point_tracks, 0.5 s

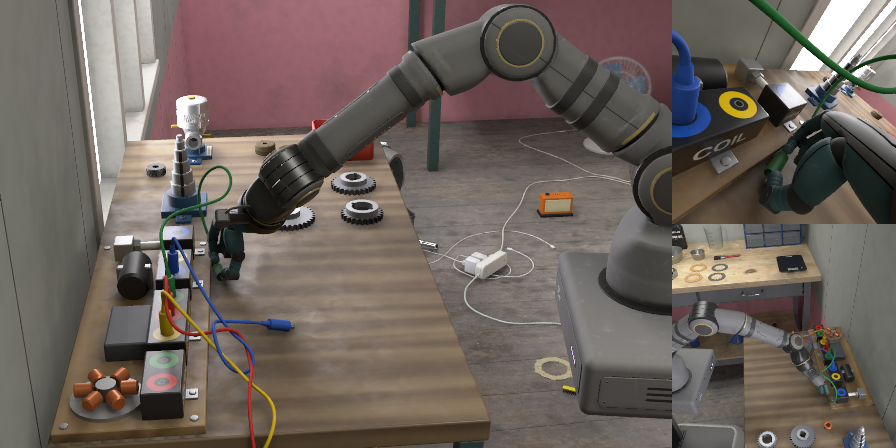R -159 65 1351, -24 90 36, -45 -43 78, 14, tips 14 20 91, 14 57 91, 6 36 59. Camera 645, 0 -90 -43
0: (237.1, 190.4, 1.308)
1: (223.3, 276.1, 1.338)
2: (214.5, 264.5, 1.365)
3: (0.014, 0.020, 0.091)
4: (0.014, 0.057, 0.091)
5: (0.006, 0.036, 0.059)

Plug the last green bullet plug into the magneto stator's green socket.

0: (244.1, 186.1, 1.307)
1: (228.4, 269.6, 1.342)
2: (223.0, 262.8, 1.357)
3: (0.014, 0.025, 0.089)
4: (0.015, 0.050, 0.089)
5: (0.006, 0.036, 0.055)
